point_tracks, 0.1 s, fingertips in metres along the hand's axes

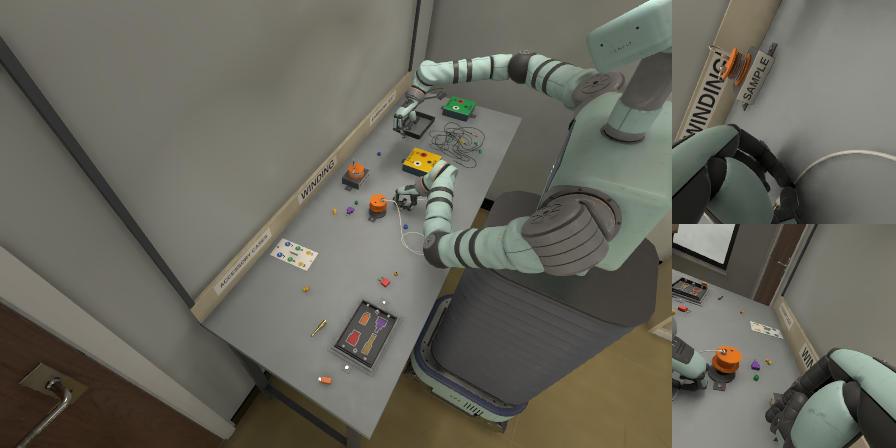R 228 -299 1198, 6 88 47, -88 27 -40, 0, tips 18 37 68, 15 40 104, 5 36 63. L 224 -50 1210, -11 79 61, 85 39 -35, 0, tips 15 -31 90, 16 -45 90, 5 -36 56. Base. Camera 906, -3 -64 -77
0: (403.9, 96.8, 1.141)
1: (405.0, 133.6, 1.202)
2: (400.2, 134.7, 1.194)
3 thumb: (0.018, 0.037, 0.068)
4 index: (0.015, 0.040, 0.104)
5 middle: (0.005, 0.036, 0.063)
10: (409.0, 177.7, 1.137)
11: (403.5, 209.3, 1.207)
12: (398.1, 207.1, 1.214)
13 thumb: (0.015, -0.031, 0.090)
14 index: (0.016, -0.045, 0.090)
15 middle: (0.005, -0.036, 0.056)
base: (0.000, 0.000, 0.000)

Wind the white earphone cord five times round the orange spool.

0: (403.8, 96.8, 1.142)
1: (404.9, 133.6, 1.202)
2: (400.1, 134.7, 1.194)
3 thumb: (0.018, 0.038, 0.068)
4 index: (0.014, 0.039, 0.104)
10: (409.0, 178.2, 1.139)
11: (403.6, 209.8, 1.208)
12: (398.1, 207.6, 1.215)
13 thumb: (0.015, -0.034, 0.088)
14 index: (0.017, -0.043, 0.089)
15 middle: (0.005, -0.036, 0.053)
